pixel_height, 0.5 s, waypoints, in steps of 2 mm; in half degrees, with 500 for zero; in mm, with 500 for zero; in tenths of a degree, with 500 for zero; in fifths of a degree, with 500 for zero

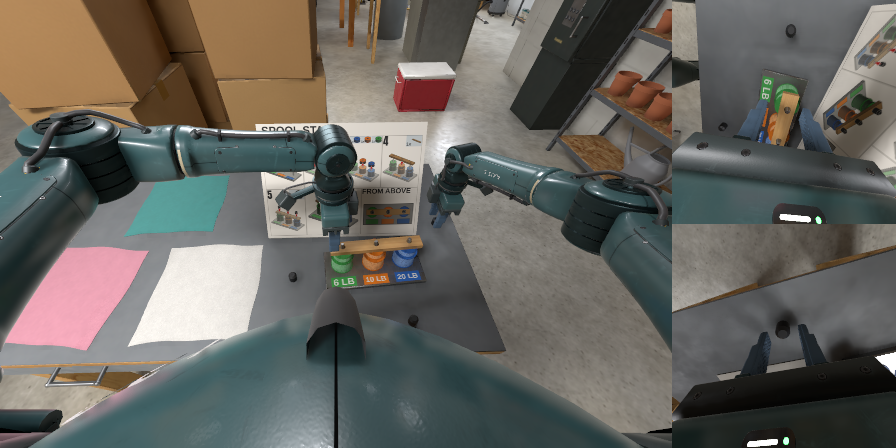R 289 561 488, 0 100 1, 0 1 -100, 39. L -6 435 329, -1 100 -1, -10 0 99, 46. Base. Head 0 50. Camera 1389, 0 77 64, 100 0 0

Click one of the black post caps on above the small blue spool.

R433219409 L304248462500500500500 E500499
